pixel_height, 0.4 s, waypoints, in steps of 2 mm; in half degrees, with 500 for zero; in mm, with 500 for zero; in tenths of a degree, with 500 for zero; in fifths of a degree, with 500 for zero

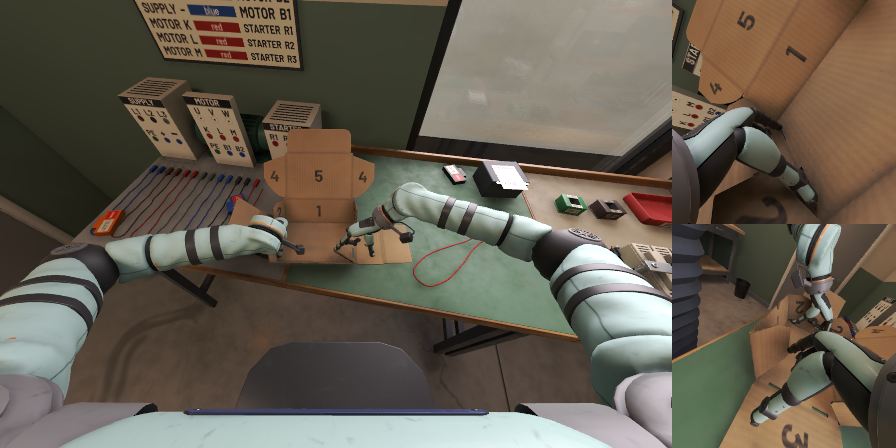R 51 547 308, -13 95 -27, -99 -10 11, 62, tips 12 -11 103, 12 92 103, 5 36 63. L -162 571 364, -14 99 3, -2 2 -100, 64, tips 12 14 100, 13 -88 104, 5 -37 63. Base. Head 0 50. Camera 1431, 0 81 59, 100 0 0

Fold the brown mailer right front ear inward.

R352253442495498500499t500501501i501498501m500500501 L282241426496501500485t499499501i504513503 B500500500
